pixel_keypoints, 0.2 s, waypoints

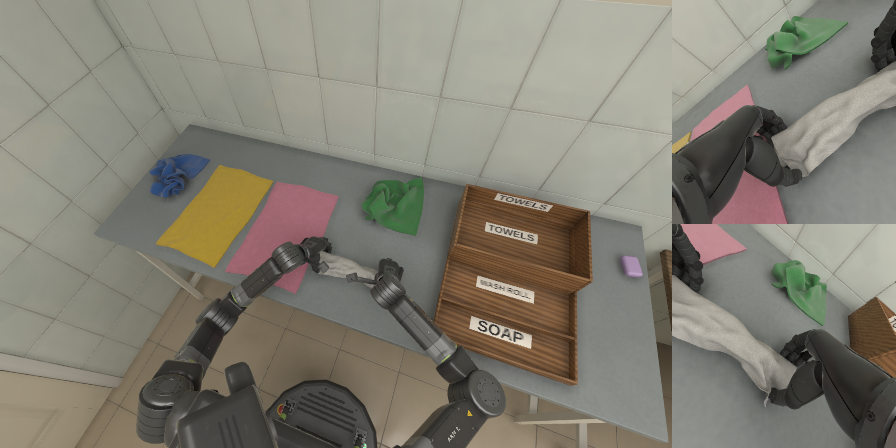R 146 181 1054, -2 50 87, 29 -83 48, 56, tips 15 13 124, 21 83 125, 4 85 125, -13 81 122, -27 81 111. L -47 123 1108, 17 55 82, -41 79 -45, 68, tips 15 -5 125, 21 -88 125, 4 -89 125, -13 -86 122, -27 -85 110. Base. Camera 1010, -7 -53 -84

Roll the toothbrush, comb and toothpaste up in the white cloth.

R549560502541594505545568498t501511499i500494500m500495500r500496500l499499498 L478527502481566504490539498t500489500i500506500m500505500r500503500l499499499 B500500500
